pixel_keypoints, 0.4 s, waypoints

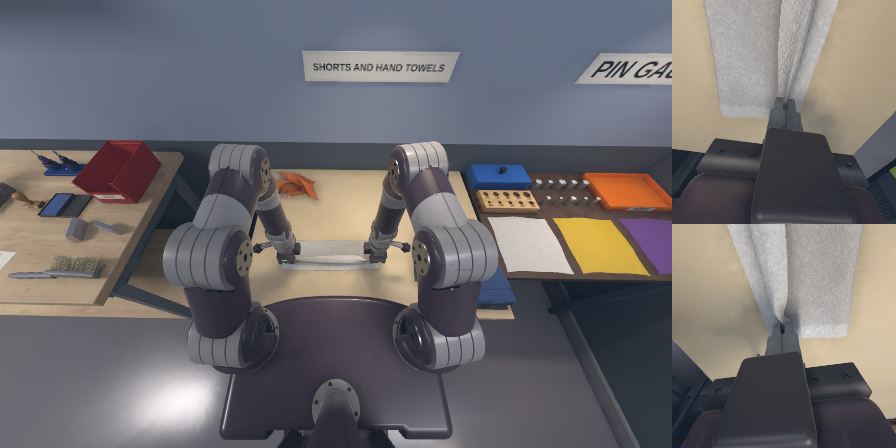R 141 133 847, 0 53 85, 0 -85 53, 4. L -168 135 845, 0 52 85, 0 85 -52, 4. Base. Head 0 58. Camera 1623, 0 -53 -85

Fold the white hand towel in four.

R541531504536555507536550500 L449534505454556508455551500 B500500500
